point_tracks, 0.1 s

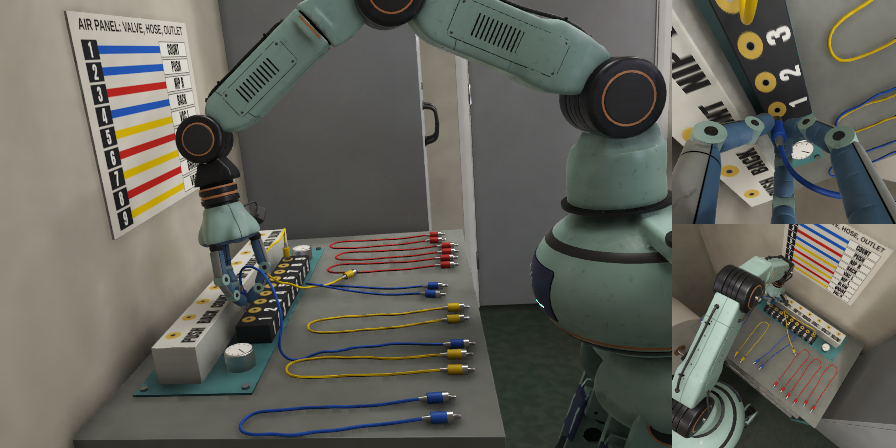R -144 114 953, 22 97 11, 52 -2 -85, 7, tips 0 -19 145, 7 3 144, -8 4 144. Base. Camera 1271, -11 -96 -26
0: (225.2, 221.5, 0.940)
1: (240.3, 294.6, 0.965)
2: (247.1, 296.0, 0.942)
3: (0.000, -0.019, 0.145)
4: (0.007, 0.003, 0.144)
5: (-0.008, 0.004, 0.144)
base: (0.000, 0.000, 0.000)

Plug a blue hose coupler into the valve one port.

0: (225.3, 221.4, 0.940)
1: (241.2, 294.7, 0.962)
2: (246.3, 295.7, 0.945)
3: (0.000, -0.006, 0.139)
4: (-0.002, -0.004, 0.138)
5: (0.001, -0.005, 0.138)
